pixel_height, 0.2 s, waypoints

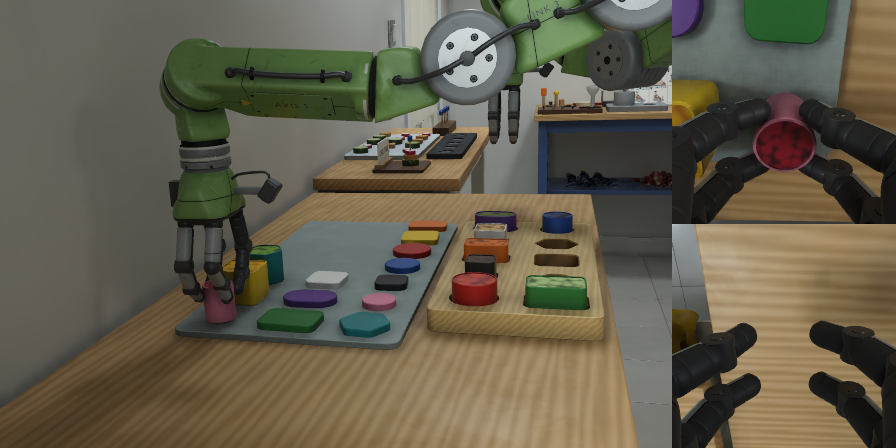R 319 203 1472, 0 100 0, -27 0 -96, 31, tips 18 -24 147, 18 24 146, -18 24 146, -18 -24 146. L -161 292 880, 0 100 0, -28 0 -96, 16, tips 19 16 145, 18 -16 145, -18 -15 145, -18 16 146. Base. Camera 342, -1 24 97, 100 5 0

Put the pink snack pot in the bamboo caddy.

R503133139500500500501t500500500i500500500m500500500r500500500 L222274065500500500485t500493498i500511496m500510496r500488496
